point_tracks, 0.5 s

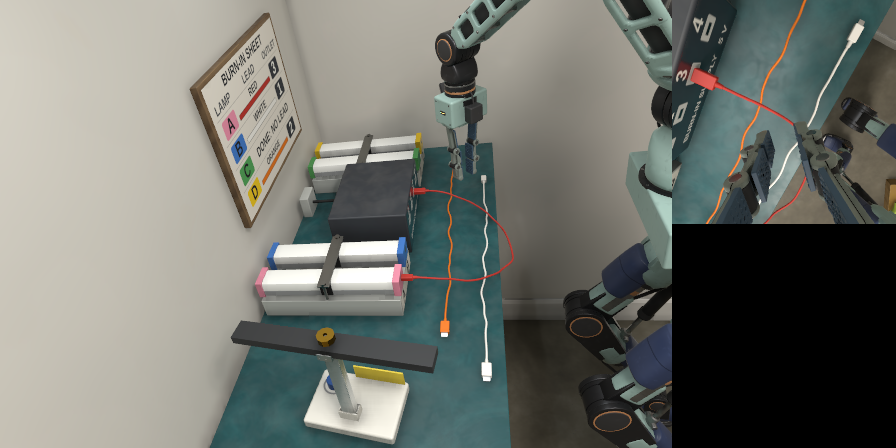R 293 -129 1197, 19 80 56, 86 -41 30, 25. Base. Camera 1566, -21 -79 -58
0: (460.6, 118.2, 1.129)
1: (455.5, 170.2, 1.190)
2: (471.0, 162.7, 1.204)
base: (0.000, 0.000, 0.000)

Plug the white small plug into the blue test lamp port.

0: (474.2, 98.5, 1.207)
1: (467.2, 146.2, 1.278)
2: (485.8, 142.6, 1.274)
